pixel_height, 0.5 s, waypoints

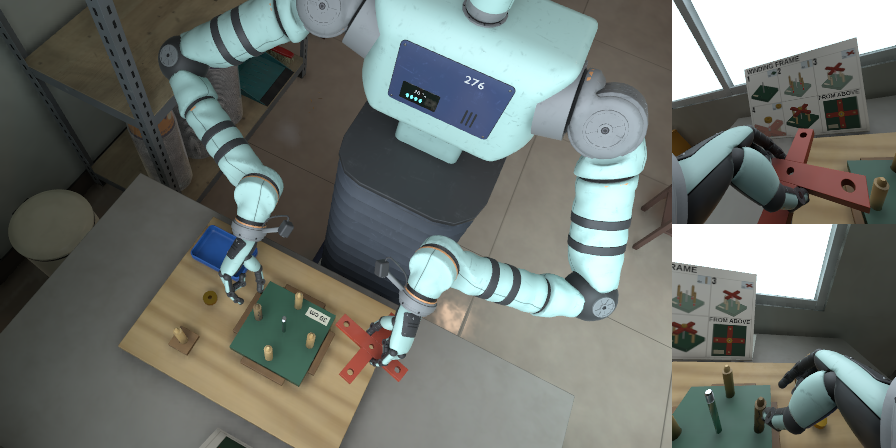R -79 899 310, 34 81 -48, -82 1 -57, 18, tips 13 18 104, 13 60 105, 5 36 62. L 151 868 206, -47 88 -4, -7 0 100, 25, tips 13 -13 105, 12 -63 106, 5 -37 55. Base. Camera 1041, 9 88 46, 100 -10 0

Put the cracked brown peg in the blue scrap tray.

R252300123499500501497t500502500i500499500m500500499 L372346173500500500485t500495500i501505499m500500501 B500500500
